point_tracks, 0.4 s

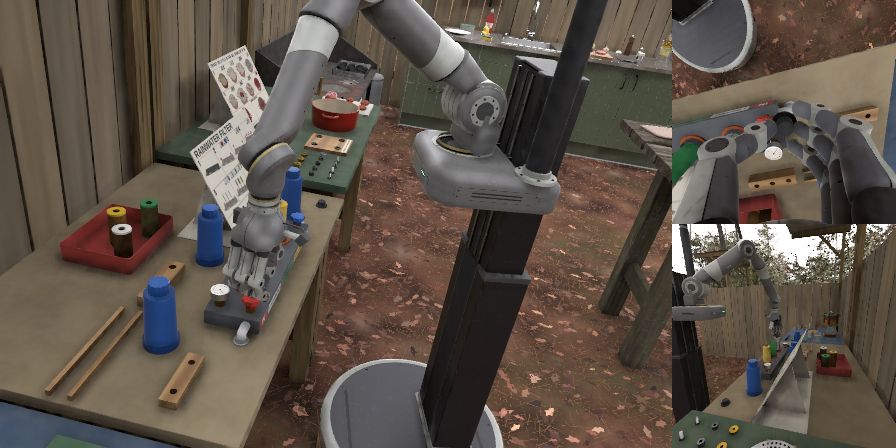R -161 120 1105, -13 87 48, -46 37 -81, 21, tips 0 -22 175, 30 19 177, 0 22 178, -30 17 177. Base. Camera 813, 12 -87 -48
0: (260.6, 231.2, 1.047)
1: (262.6, 276.9, 1.121)
2: (251.2, 286.0, 1.088)
3: (0.000, -0.022, 0.175)
4: (0.030, 0.019, 0.177)
5: (0.000, 0.022, 0.178)
6: (-0.030, 0.017, 0.177)
base: (0.000, 0.000, 0.000)

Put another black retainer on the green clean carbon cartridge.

0: (264.0, 189.2, 1.090)
1: (263.9, 236.8, 1.159)
2: (258.0, 242.1, 1.137)
3: (0.000, -0.018, 0.174)
4: (0.030, 0.018, 0.177)
5: (0.000, 0.016, 0.176)
